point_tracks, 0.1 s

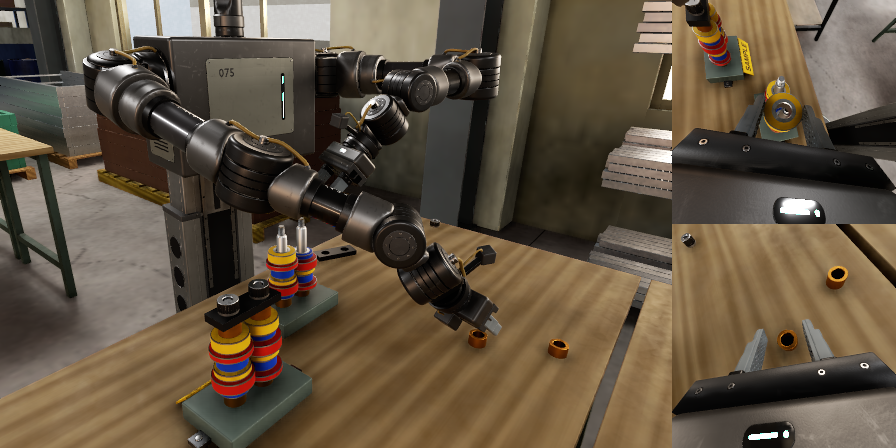R 259 172 836, 58 47 67, 60 31 -74, 50. L -44 -44 876, -66 75 -9, -49 -33 81, 51. Base. Camera 518, 2 -93 -37
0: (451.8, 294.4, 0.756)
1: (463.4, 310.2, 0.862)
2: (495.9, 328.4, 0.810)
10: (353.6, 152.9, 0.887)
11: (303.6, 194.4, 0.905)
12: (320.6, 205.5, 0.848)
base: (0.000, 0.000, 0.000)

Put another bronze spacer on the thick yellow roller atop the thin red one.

0: (451.7, 294.3, 0.756)
1: (463.3, 310.2, 0.862)
2: (495.8, 328.3, 0.811)
10: (344.4, 155.4, 0.889)
11: (295.5, 196.9, 0.905)
12: (308.8, 206.8, 0.854)
